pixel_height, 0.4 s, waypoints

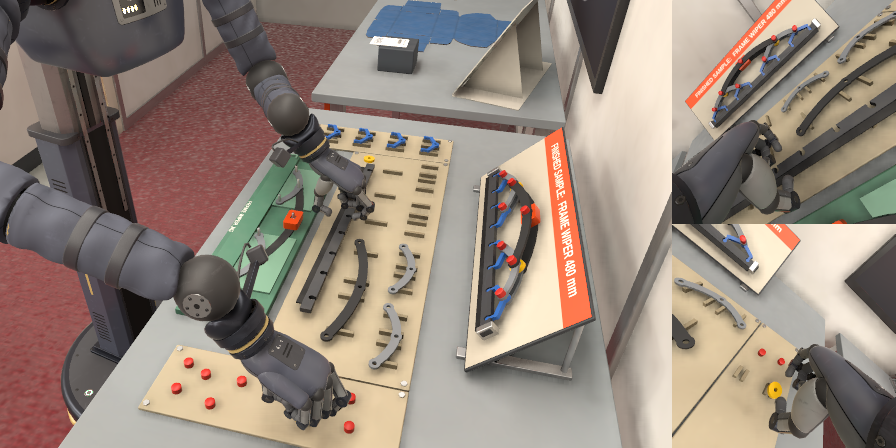R -31 629 471, 0 100 0, 97 0 -26, 19, tips 17 23 107, 17 70 108, 6 44 74, -10 40 66, -22 39 59. L 23 631 904, 1 100 3, -97 0 26, 23, tips 17 -20 106, 17 -73 107, 7 -44 74, -10 -40 66, -22 -39 60. Camera 658, 1 58 81, 100 -2 0

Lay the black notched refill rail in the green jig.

R302409029500500500501t500500500i500500500m500499499r500500500l500500500 L341223013500500500499t500500500i500500500m500500500r500500500l500500500
